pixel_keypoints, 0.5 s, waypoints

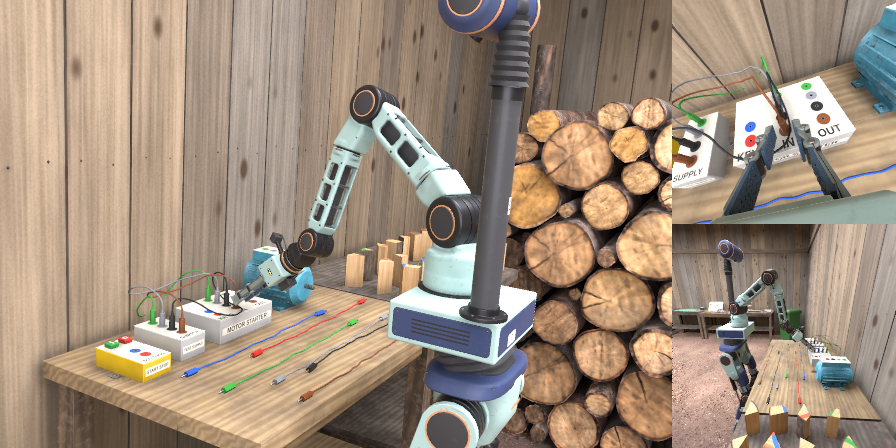R -241 189 1799, -69 51 52, 55 -11 83, 31. Base. Camera 646, 6 -98 -19

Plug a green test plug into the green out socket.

R444550482414602471424596474 B500500500
